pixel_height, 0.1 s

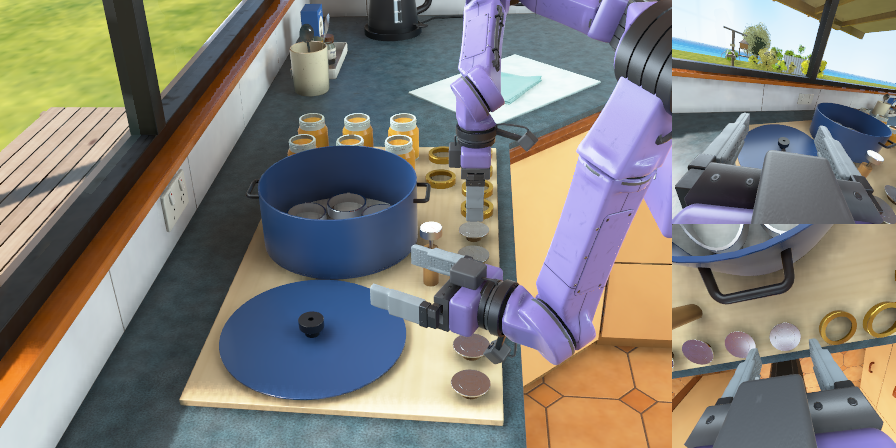R 201 731 1264, 0 100 0, 15 0 99, 69. L 46 608 873, -83 0 56, 56 0 83, 94. Base. Camera 817, -3 51 86, 100 6 0

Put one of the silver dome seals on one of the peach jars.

R474209074500500500500 L400275210 B500500500
